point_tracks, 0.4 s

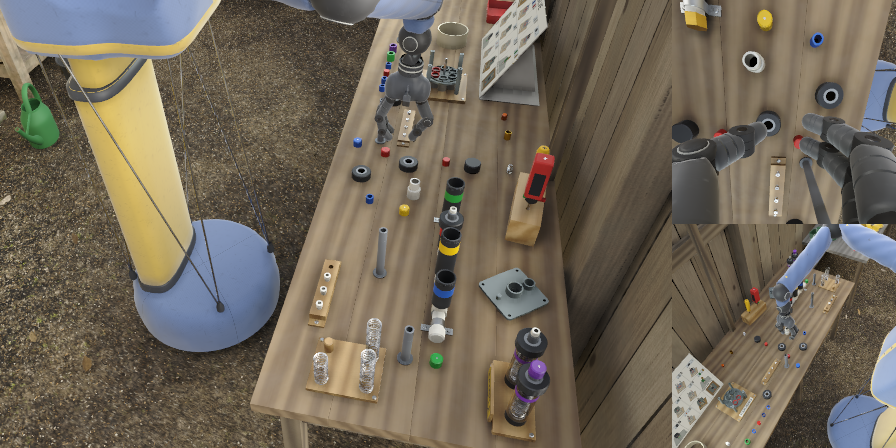R 171 -241 1497, -4 71 70, -98 -17 12, 39, tips 0 -31 176, 15 30 179, -15 30 178. Base. Camera 1019, 0 -71 -70
0: (406.0, 91.3, 1.413)
1: (411.4, 133.0, 1.494)
2: (389.1, 129.6, 1.501)
3: (0.000, -0.031, 0.176)
4: (0.015, 0.030, 0.179)
5: (-0.015, 0.030, 0.178)
base: (0.000, 0.000, 0.000)

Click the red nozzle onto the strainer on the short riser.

0: (393.8, 96.3, 1.504)
1: (399.7, 135.1, 1.585)
2: (378.6, 131.9, 1.592)
3: (0.000, -0.032, 0.176)
5: (-0.015, 0.029, 0.178)
